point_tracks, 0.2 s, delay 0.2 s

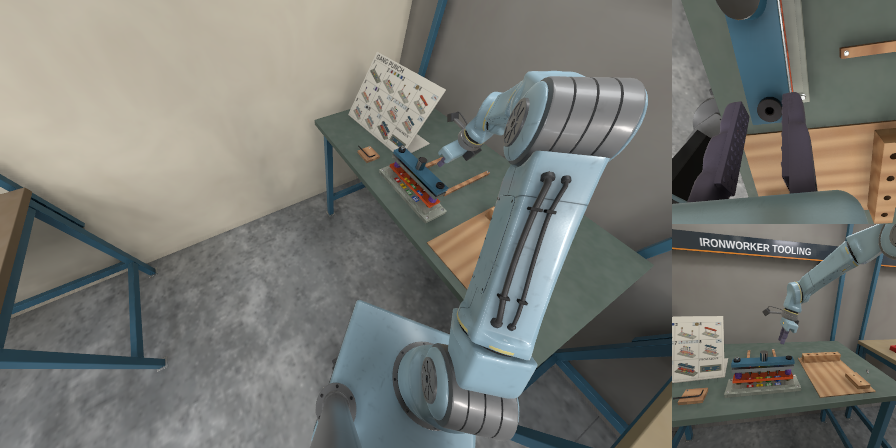R 361 -208 720, -15 29 94, 85 -46 27, 26. Camera 700, 0 -55 -84
0: (474.9, 133.2, 0.607)
1: (442.3, 161.0, 0.714)
2: (452.5, 155.7, 0.726)

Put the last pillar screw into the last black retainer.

0: (505.9, 163.0, 0.586)
1: (464.2, 186.0, 0.689)
2: (471.6, 178.3, 0.706)
